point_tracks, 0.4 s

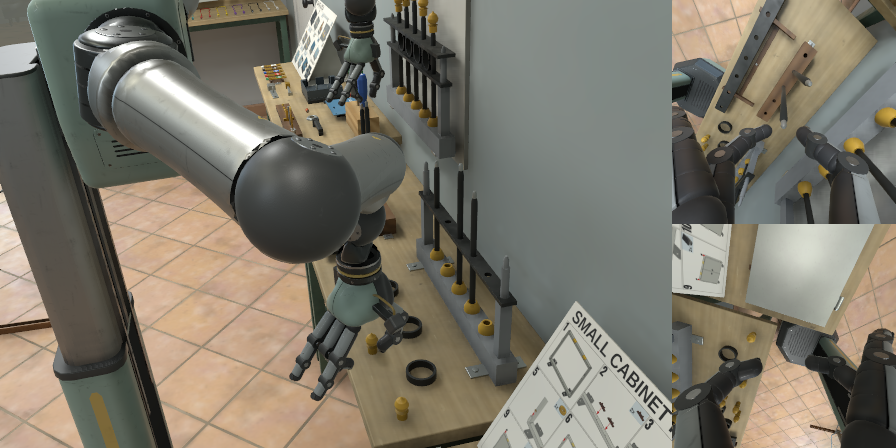R 43 194 934, 8 87 48, -83 32 -45, 44, tips 0 -32 129, 23 96 135, 0 30 131, -23 102 129. L 76 -332 1651, 8 87 48, 75 -37 55, 27, tips 0 23 145, 23 -103 129, 0 -22 146, -23 -103 129. Base. Camera 1618, -8 -87 -48
0: (359.8, 288.8, 0.877)
1: (382.5, 348.4, 0.948)
2: (346.7, 366.8, 0.920)
3: (0.000, -0.032, 0.129)
4: (0.023, 0.096, 0.135)
5: (0.000, 0.030, 0.131)
6: (-0.023, 0.102, 0.129)
10: (361.9, 45.6, 1.593)
11: (371.6, 90.4, 1.664)
12: (358.2, 95.3, 1.638)
13: (0.000, 0.023, 0.145)
14: (0.023, -0.103, 0.129)
15: (0.000, -0.022, 0.146)
16: (-0.023, -0.103, 0.129)
base: (0.000, 0.000, 0.000)

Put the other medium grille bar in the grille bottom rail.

0: (359.9, 289.0, 0.876)
1: (382.7, 348.5, 0.949)
2: (346.6, 366.9, 0.920)
4: (0.023, 0.100, 0.131)
6: (-0.023, 0.102, 0.130)
10: (363.4, 74.0, 1.627)
11: (372.8, 116.8, 1.697)
12: (359.7, 122.0, 1.671)
13: (0.000, 0.024, 0.145)
15: (0.000, -0.022, 0.147)
base: (0.000, 0.000, 0.001)
